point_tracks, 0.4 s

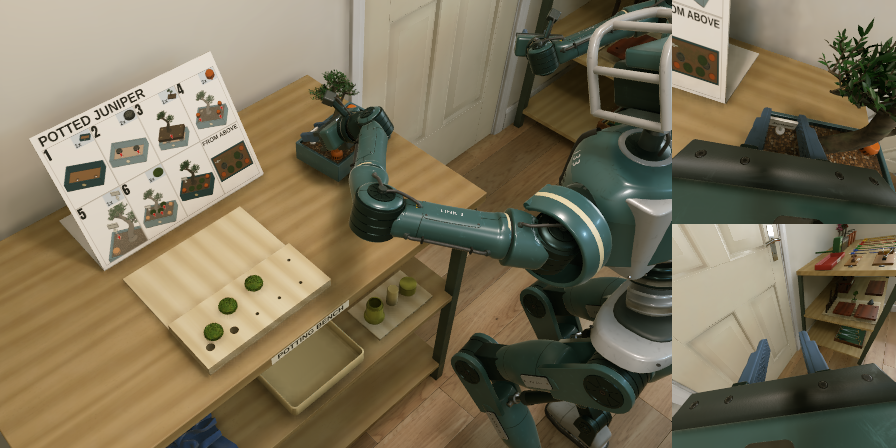R 509 -483 1801, 16 -50 85, 99 8 -13, 42. L -53 -211 1614, -64 -3 77, 64 -57 51, 35. Base. Camera 1957, 0 -67 -74
0: (538.6, 47.2, 1.698)
1: (521.9, 33.3, 1.805)
2: (546.7, 34.4, 1.797)
10: (346.3, 127.1, 1.522)
11: (319.8, 124.9, 1.628)
12: (303.9, 137.1, 1.599)
base: (0.000, 0.000, 0.000)

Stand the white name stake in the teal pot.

10: (346.3, 127.1, 1.522)
11: (321.9, 123.2, 1.632)
12: (301.7, 138.7, 1.595)
